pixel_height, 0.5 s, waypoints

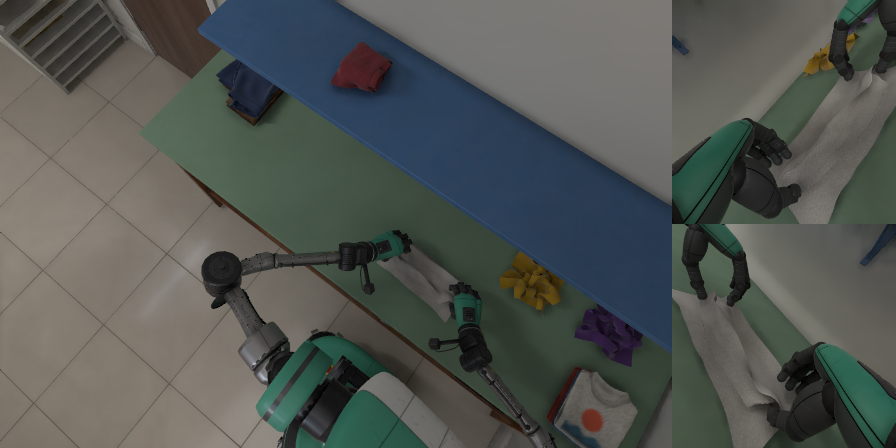R 348 1190 103, 2 94 34, 8 -34 94, 32, tips 15 23 124, 21 72 125, 4 68 125, -13 69 122, -29 71 110. L 189 1189 241, 33 94 11, -88 35 -32, 32, tips 15 -23 124, 21 -71 126, 4 -70 125, -13 -75 123, -29 -72 110. Base. Camera 1219, 0 96 27, 100 0 0

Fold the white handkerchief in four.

R452299030489500500508t500496500i500502500m500506500r500506500l501505499 L394253031496499511508t500504500i500496499m500495500r501500499l500496500
